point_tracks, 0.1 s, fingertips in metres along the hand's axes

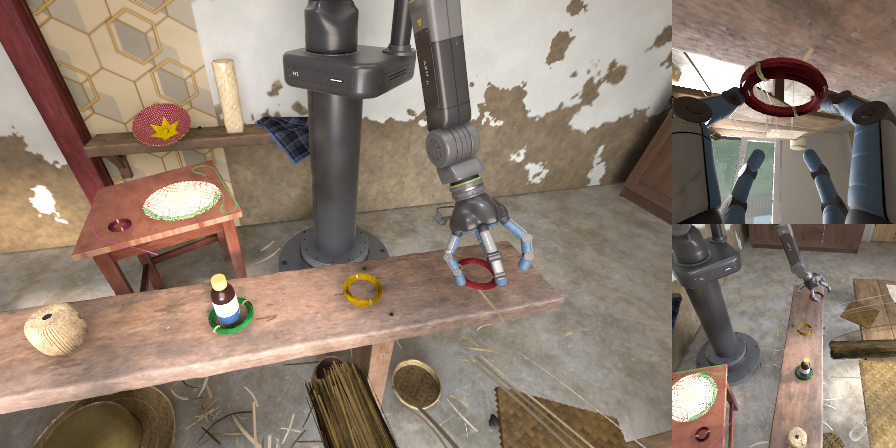R 301 87 600, 34 94 4, 89 -31 -33, 94, tips 0 -64 146, 59 5 146, 0 46 146, -46 0 146. Camera 535, 1 -79 -61
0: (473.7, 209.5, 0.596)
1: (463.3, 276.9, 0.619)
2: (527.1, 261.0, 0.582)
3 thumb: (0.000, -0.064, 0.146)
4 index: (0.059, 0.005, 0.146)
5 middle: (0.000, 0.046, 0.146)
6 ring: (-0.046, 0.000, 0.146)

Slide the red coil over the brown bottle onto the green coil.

0: (443.5, 202.9, 0.582)
1: (433.6, 270.6, 0.602)
2: (489.5, 260.9, 0.562)
3 thumb: (0.000, -0.054, 0.146)
4 index: (0.046, -0.007, 0.145)
5 middle: (0.000, 0.044, 0.146)
6 ring: (-0.044, 0.000, 0.146)
